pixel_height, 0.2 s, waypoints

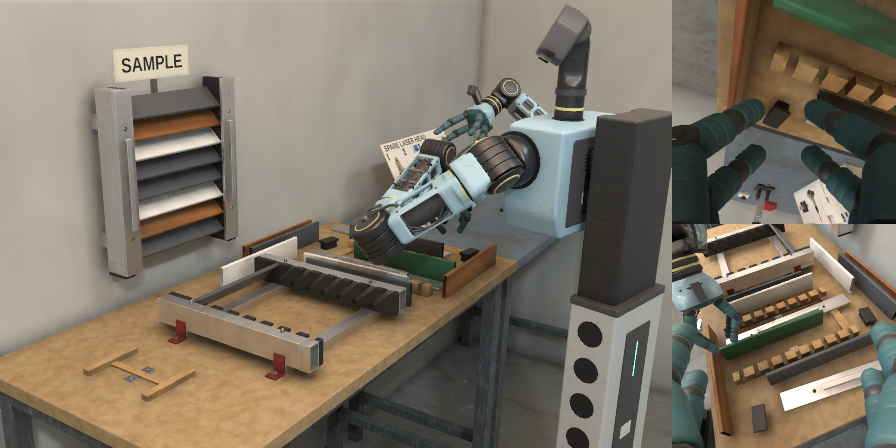R 335 372 2038, -68 48 -56, -57 13 81, 112, tips 19 -66 131, 19 66 131, -19 66 131, -19 -66 131. L 299 553 1819, 26 89 38, -94 15 29, 25, tips 19 21 131, 19 -20 131, -19 -21 131, -19 21 131. Base. Camera 694, 0 29 96, 100 -1 0

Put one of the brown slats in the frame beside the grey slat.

R456136322500500500500 L469224138496522514501t500500500i500500500m500500500r500500500
